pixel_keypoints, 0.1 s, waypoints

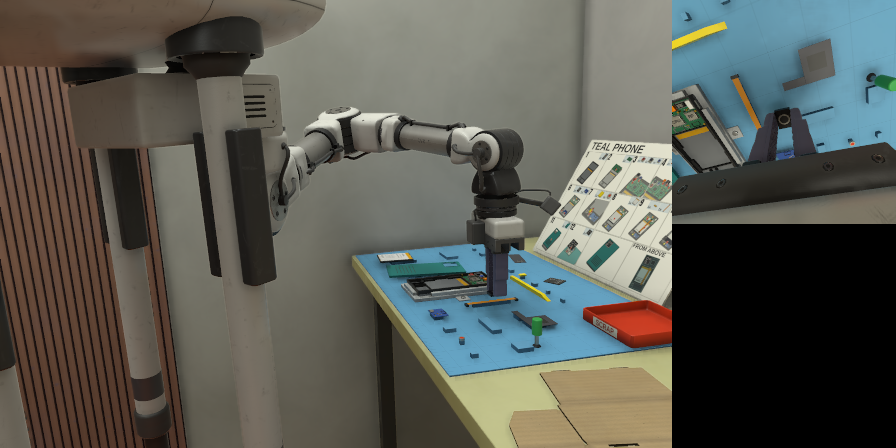R 266 103 876, 7 98 20, 8 19 -98, 18. Base. Camera 346, -6 -98 -20

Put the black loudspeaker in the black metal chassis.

R626479562623575557630583565 B500500500
